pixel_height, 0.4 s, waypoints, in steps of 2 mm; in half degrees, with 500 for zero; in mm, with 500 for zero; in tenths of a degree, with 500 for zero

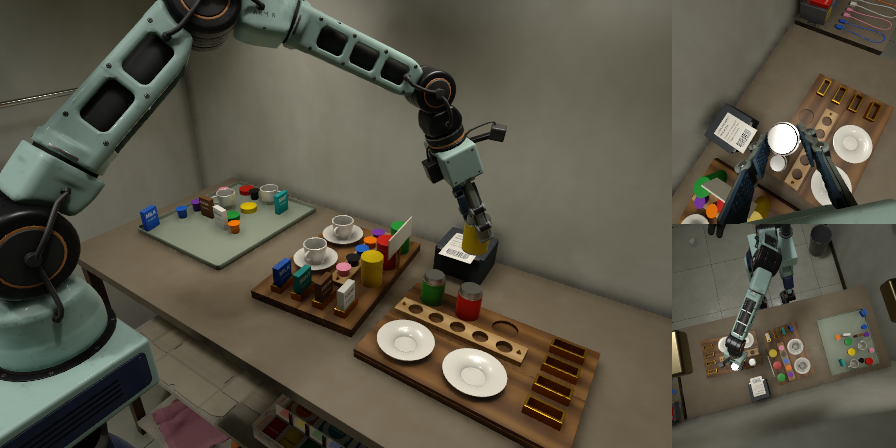R 261 413 742, 42 91 7, 16 0 -99, 47. Base. Camera 1424, -1 49 87, 100 1 0

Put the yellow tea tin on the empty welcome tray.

R505264475500501499497 B500500500
